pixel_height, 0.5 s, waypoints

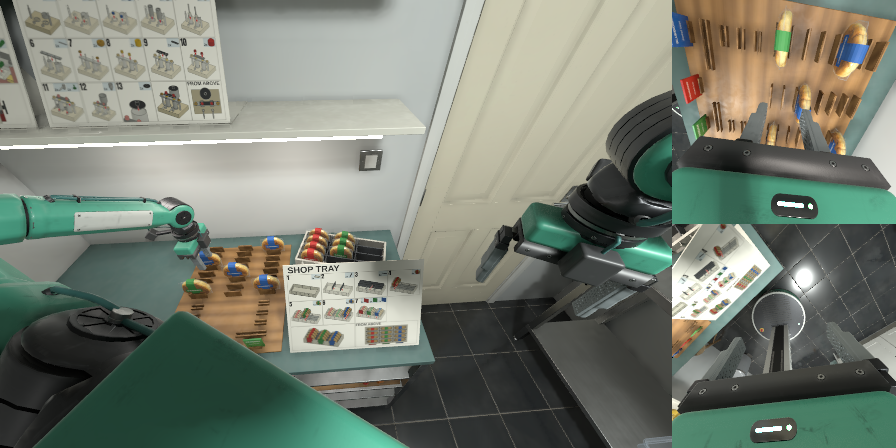R 272 284 172, 0 100 0, 90 0 -44, 110. L -439 611 476, 0 100 0, -3 0 100, 44. Base. Head 26 43. Camera 809, 0 68 73, 100 0 0

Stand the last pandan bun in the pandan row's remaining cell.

L183271158500495500500 B500500500 E500500
